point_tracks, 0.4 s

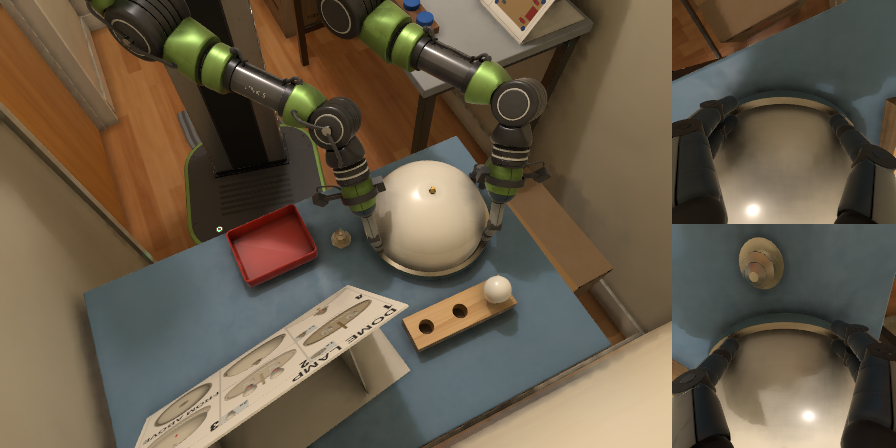R 72 -10 939, 27 42 87, -17 -87 47, 101, tips 0 -59 145, 12 58 147, -12 61 146. L 285 -30 933, -4 46 89, -1 89 -46, 101, tips 0 60 146, 12 -57 147, -12 -59 147. Base. Camera 868, -5 -46 -89
0: (357.4, 188.6, 0.835)
1: (378.0, 245.4, 0.910)
2: (365.4, 192.3, 0.967)
3: (0.000, -0.059, 0.145)
4: (0.012, 0.058, 0.147)
5: (-0.012, 0.061, 0.146)
10: (502.2, 173.6, 0.827)
11: (484.7, 235.4, 0.905)
12: (476.8, 181.3, 0.961)
13: (0.000, 0.060, 0.146)
14: (0.012, -0.057, 0.147)
15: (-0.012, -0.059, 0.147)
base: (0.000, 0.000, 0.000)

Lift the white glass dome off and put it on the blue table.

0: (360.7, 182.4, 0.818)
1: (382.2, 240.0, 0.893)
2: (368.7, 187.1, 0.950)
3: (0.000, -0.059, 0.146)
5: (-0.012, 0.056, 0.147)
10: (502.4, 168.2, 0.813)
11: (482.9, 226.6, 0.896)
12: (476.7, 180.8, 0.942)
13: (0.000, 0.050, 0.147)
14: (0.012, -0.050, 0.148)
15: (-0.012, -0.050, 0.148)
